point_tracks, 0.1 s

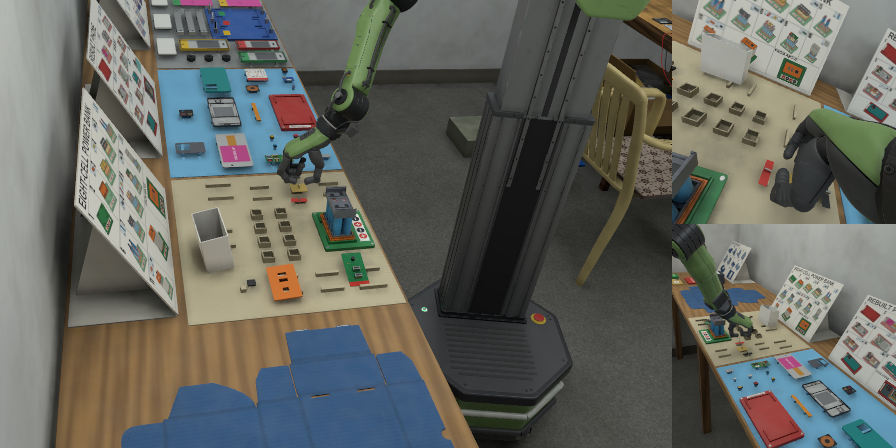R -85 -90 1607, -8 90 44, -99 -2 -13, 7, tips 17 30 106, 18 60 107, 6 43 74, -10 40 66. Base. Camera 922, 10 -80 -59
0: (301.1, 134.9, 1.555)
1: (304.1, 184.4, 1.609)
2: (292.4, 184.1, 1.605)
3: (0.017, 0.030, 0.106)
4: (0.018, 0.060, 0.107)
5: (0.006, 0.043, 0.074)
6: (-0.010, 0.040, 0.066)
base: (0.000, 0.000, 0.000)

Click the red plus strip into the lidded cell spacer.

0: (300.6, 137.4, 1.557)
1: (303.1, 186.7, 1.612)
2: (292.1, 186.3, 1.608)
3: (0.017, 0.032, 0.106)
6: (-0.010, 0.041, 0.066)
